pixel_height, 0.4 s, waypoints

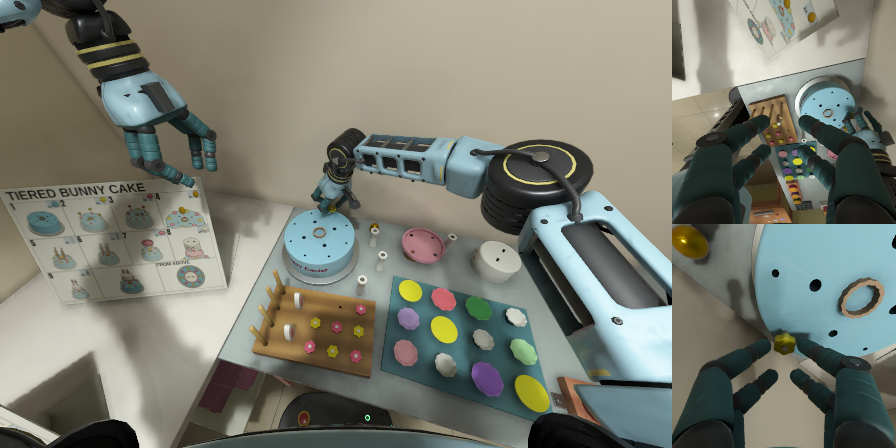R -20 457 484, -20 94 27, -81 0 -59, 26, tips 18 -21 130, 19 22 131, -19 15 129, -19 -15 129. L -236 218 308, 16 98 -8, 45 0 90, 29, tips 19 23 131, 19 -22 131, -19 -22 131, -19 23 131. Base. Camera 580, 0 75 66, 100 0 0

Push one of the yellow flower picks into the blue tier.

R323199141500499500502t500499500i500501500m500508502r500492501 L190169362500500500501t500500500i500500501m500500501r500500500 B500500500
